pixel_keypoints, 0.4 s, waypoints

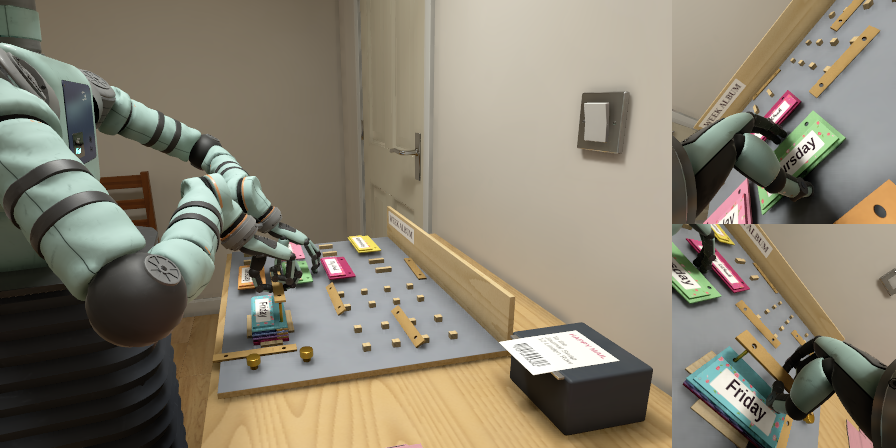R -98 119 779, 7 97 24, 98 -11 17, 5, tips 15 25 90, 15 51 92, 4 34 54. L -88 103 1010, 4 96 26, -98 9 -16, 67, tips 13 1 104, 18 -79 105, 3 -79 105. Base. Camera 392, -4 -96 -27

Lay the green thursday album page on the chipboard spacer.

R435504501437606502449603500t500505498i501495497m500500500 L456490500439570500480564501t500500500i500500500m500500500 B500500500
